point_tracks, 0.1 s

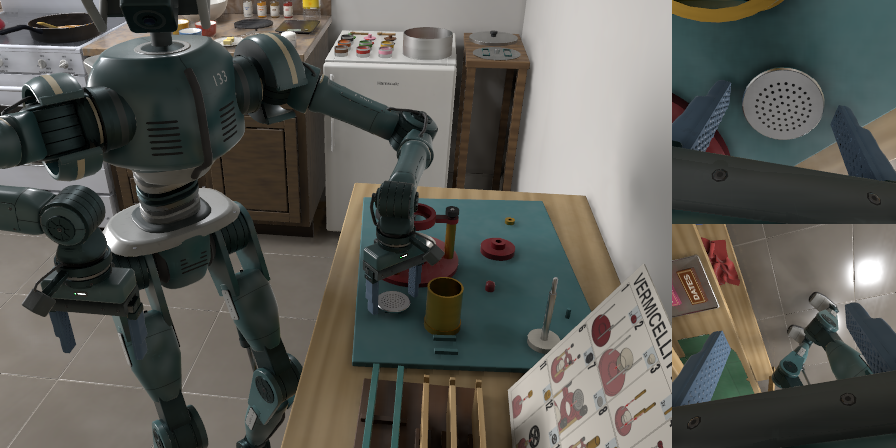R -325 171 897, 0 87 49, -99 -6 12, 96. L 108 139 1199, 2 87 50, -84 29 -47, 84. Base. Camera 1608, -1 -86 -50
0: (86.2, 273.5, 0.838)
1: (142.4, 348.1, 0.890)
2: (64.1, 341.1, 0.904)
10: (394.5, 242.6, 1.139)
11: (370.0, 306.7, 1.174)
12: (414.1, 287.8, 1.223)
base: (0.000, 0.000, 0.000)

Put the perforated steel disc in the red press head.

0: (86.4, 273.8, 0.838)
1: (142.6, 348.4, 0.890)
2: (64.2, 341.3, 0.904)
10: (394.7, 242.4, 1.139)
11: (379.0, 302.6, 1.185)
12: (406.1, 291.0, 1.215)
